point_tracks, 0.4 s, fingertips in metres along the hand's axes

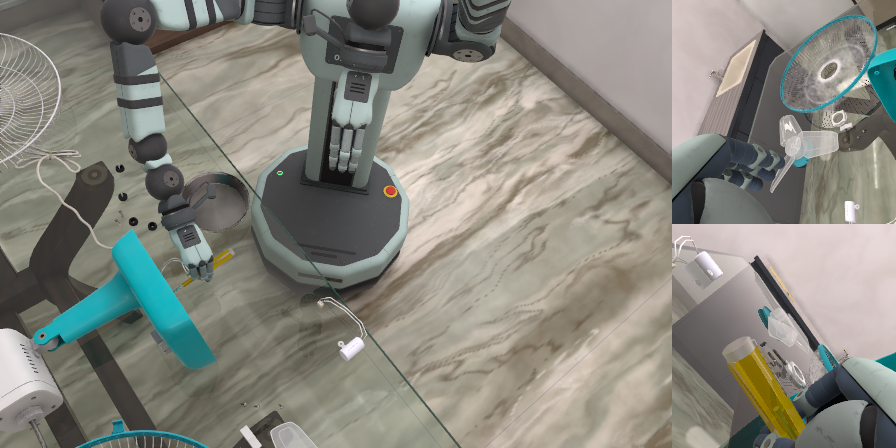R -253 105 1164, 4 78 63, 51 53 -68, 0, tips 14 33 103, 15 40 103, 5 38 51, -9 36 47. L 7 -130 904, -10 50 86, 13 -85 51, 81, tips 13 10 103, 18 -89 104, 3 -89 105, -11 -90 102. Camera 1133, 11 -50 -86
0: (194.1, 229.5, 1.089)
1: (203.7, 273.7, 1.171)
2: (207.4, 279.7, 1.157)
3 thumb: (0.014, 0.033, 0.103)
4 index: (0.015, 0.040, 0.103)
5 middle: (0.005, 0.038, 0.051)
6 ring: (-0.009, 0.036, 0.047)
10: (349.4, 81.9, 0.801)
11: (343.6, 112.6, 0.930)
12: (335.5, 164.1, 0.878)
13 thumb: (0.013, 0.010, 0.103)
14 index: (0.018, -0.089, 0.104)
15 middle: (0.003, -0.089, 0.105)
16 ring: (-0.011, -0.090, 0.102)

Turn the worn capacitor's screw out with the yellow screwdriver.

0: (200.9, 242.1, 1.071)
1: (200.6, 272.2, 1.171)
2: (205.3, 280.0, 1.163)
3 thumb: (0.017, 0.060, 0.089)
4 index: (0.020, 0.018, 0.090)
5 middle: (0.005, 0.038, 0.053)
10: (349.2, 82.0, 0.801)
11: (343.3, 112.7, 0.930)
12: (335.2, 164.2, 0.878)
